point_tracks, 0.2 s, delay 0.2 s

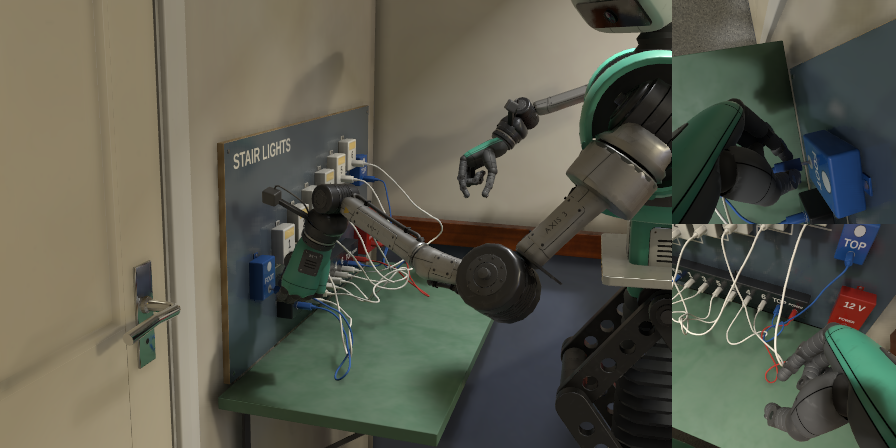R 318 -73 1813, -9 96 -28, -95 1 32, 14, tips 14 26 124, 15 67 126, 6 43 74, -10 40 66, -21 39 59. L -96 115 1426, -33 35 88, 18 -89 42, 1, tips 16 -36 125, 15 -60 126, 7 -45 64, -10 -42 57, -21 -41 52. Base. Camera 1389, 1 -97 -23
0: (476.5, 142.0, 1.847)
1: (482.2, 190.6, 1.808)
2: (467.2, 191.0, 1.819)
3: (0.014, 0.026, 0.124)
4: (0.015, 0.067, 0.126)
5: (0.006, 0.043, 0.074)
6: (-0.010, 0.040, 0.066)
7: (-0.021, 0.039, 0.059)
10: (300.8, 267.1, 1.321)
11: (282.3, 282.0, 1.431)
12: (279.9, 293.0, 1.422)
13: (0.016, -0.036, 0.125)
14: (0.015, -0.060, 0.126)
15: (0.007, -0.045, 0.064)
16: (-0.010, -0.042, 0.057)
17: (-0.021, -0.041, 0.052)
base: (0.000, 0.000, 0.000)

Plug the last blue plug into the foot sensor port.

0: (476.4, 142.0, 1.848)
1: (482.2, 190.7, 1.808)
2: (467.1, 191.0, 1.819)
3: (0.015, 0.026, 0.124)
5: (0.006, 0.044, 0.074)
10: (298.5, 266.4, 1.322)
11: (280.4, 281.8, 1.432)
12: (278.2, 292.1, 1.423)
13: (0.018, -0.050, 0.120)
14: (0.018, -0.045, 0.121)
15: (0.007, -0.045, 0.065)
16: (-0.010, -0.042, 0.058)
17: (-0.021, -0.041, 0.053)
